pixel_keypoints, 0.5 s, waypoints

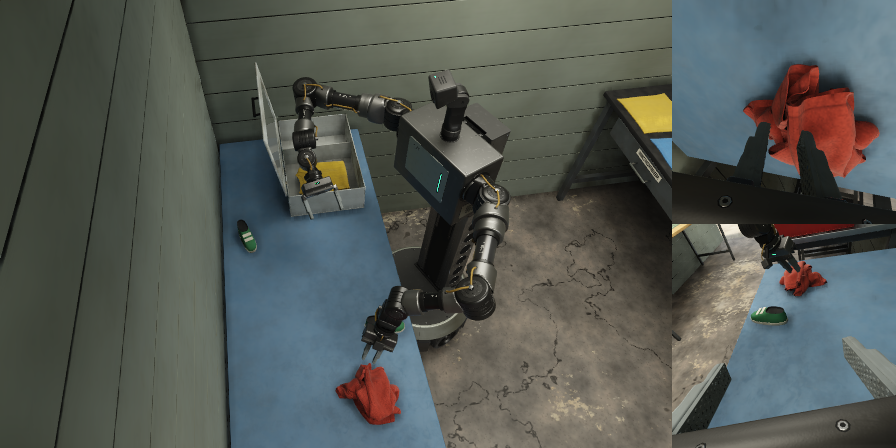R -36 -47 1891, 35 93 -11, -92 31 -25, 109. L 115 456 1734, -32 82 48, 93 35 1, 28. Base. Camera 1772, 0 -60 -80

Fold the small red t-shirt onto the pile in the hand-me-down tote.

R478436500 L543671508534710508524705506 B500500500
